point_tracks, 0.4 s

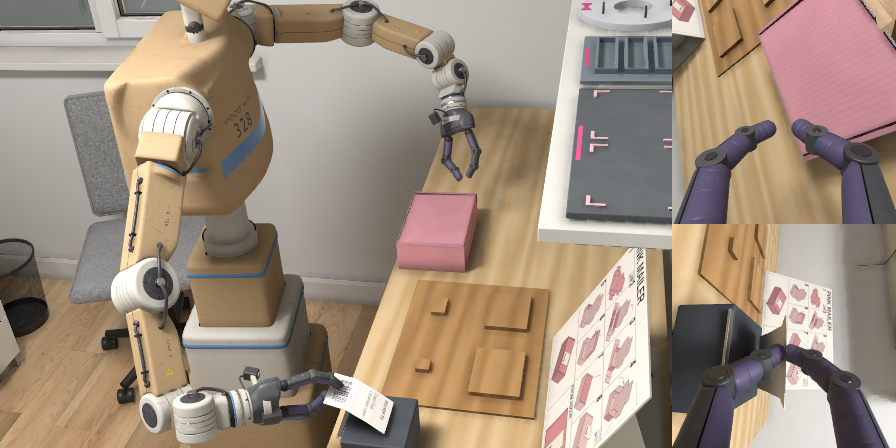R -2 274 1471, 94 -14 30, 5 -83 -56, 0, tips 0 -6 145, 0 6 146. L 294 -118 2029, 11 98 -16, -68 20 71, 13, tips 0 15 146, 0 -15 147. Base. Camera 1140, -11 -84 -53
0: (264.1, 401.9, 1.435)
1: (333.2, 391.6, 1.477)
2: (333.9, 382.8, 1.465)
3: (0.000, -0.006, 0.145)
4: (0.000, 0.006, 0.146)
10: (455.7, 121.8, 2.048)
11: (457.2, 173.6, 2.040)
12: (468.4, 170.2, 2.017)
13: (0.000, 0.015, 0.146)
14: (0.000, -0.015, 0.147)
base: (0.000, 0.000, 0.000)

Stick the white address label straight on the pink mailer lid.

0: (237.7, 364.4, 1.470)
1: (306.0, 354.8, 1.512)
2: (306.3, 346.0, 1.501)
3: (0.000, 0.003, 0.141)
4: (0.000, -0.009, 0.139)
10: (455.2, 121.5, 2.048)
11: (456.7, 173.4, 2.041)
12: (468.1, 169.9, 2.017)
14: (0.000, -0.015, 0.146)
